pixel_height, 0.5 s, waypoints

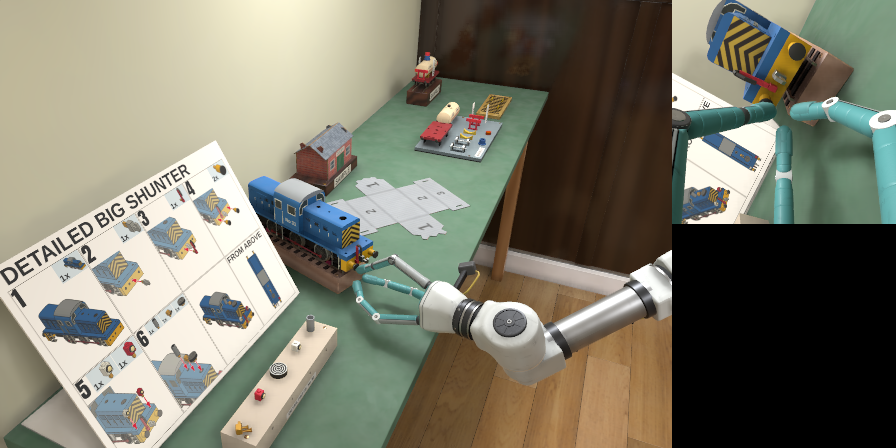R 50 621 854, -73 14 67, 10 99 -9, 14, tips 0 -14 198, 11 7 198, -11 6 198. Base. Camera 676, 0 51 86, 100 -1 0

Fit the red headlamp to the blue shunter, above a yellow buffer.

R364296066474504479509t500497501i504502502m495502501 B500500500
